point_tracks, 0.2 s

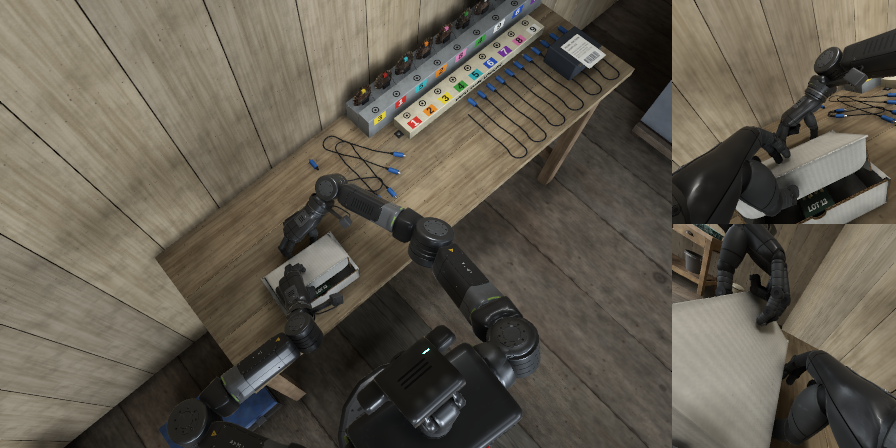R -101 72 1537, -5 61 79, -85 40 -36, 55, tips 15 11 124, 24 82 125, 6 82 126, -10 40 66, -22 39 60. L -78 150 1423, 22 -1 98, 58 81 -12, 39, tips 15 -22 124, 24 -76 125, 6 -76 125, -10 -40 66, -21 -39 59. Base. Camera 1484, -9 -38 -92
0: (299.4, 222.8, 1.442)
1: (310.9, 243.0, 1.550)
2: (287.9, 254.0, 1.524)
3: (0.015, 0.011, 0.124)
4: (0.024, 0.082, 0.125)
5: (0.006, 0.082, 0.126)
6: (-0.010, 0.040, 0.066)
7: (-0.022, 0.039, 0.060)
10: (291.7, 285.8, 1.306)
11: (311.7, 289.3, 1.419)
12: (298.9, 270.8, 1.426)
13: (0.015, -0.022, 0.124)
14: (0.024, -0.076, 0.125)
15: (0.006, -0.076, 0.125)
16: (-0.010, -0.040, 0.066)
17: (-0.021, -0.039, 0.059)
base: (0.000, 0.000, 0.000)

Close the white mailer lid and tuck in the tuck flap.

0: (299.6, 223.4, 1.442)
1: (311.2, 243.5, 1.550)
2: (288.3, 254.7, 1.523)
3: (0.015, 0.012, 0.124)
4: (0.026, 0.082, 0.125)
6: (-0.010, 0.040, 0.065)
7: (-0.021, 0.039, 0.060)
10: (298.3, 295.5, 1.316)
11: (312.3, 290.4, 1.434)
12: (302.9, 276.6, 1.433)
13: (0.014, -0.027, 0.123)
17: (-0.022, -0.039, 0.059)
